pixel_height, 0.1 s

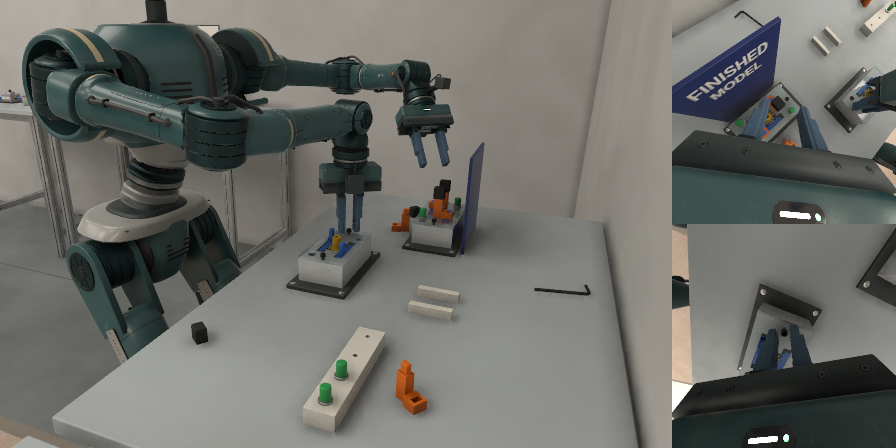R 28 367 968, 0 100 -1, 98 1 22, 17. L 205 265 1086, 16 76 -62, -97 1 -25, 40. Base. Camera 438, 0 35 94, 100 -1 0

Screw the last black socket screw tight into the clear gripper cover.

R348225070501445500500 L433159173 B500500500
